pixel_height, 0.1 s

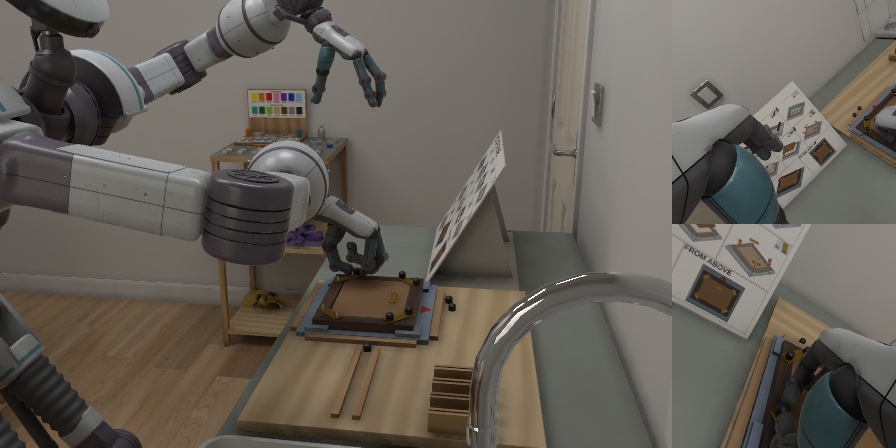R 32 523 1381, 2 100 -1, 95 -2 -32, 3, tips 24 41 134, 27 73 136, 9 56 81. L 17 203 1655, 0 100 0, -90 0 43, 119, tips 21 14 152, 30 -130 154, 6 -130 154. Base. Camera 574, 0 29 96, 100 2 0

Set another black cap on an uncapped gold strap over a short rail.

R355275051500500500503t501496500i499504500m500500500 L344097371i500500500m500500500 B500500500
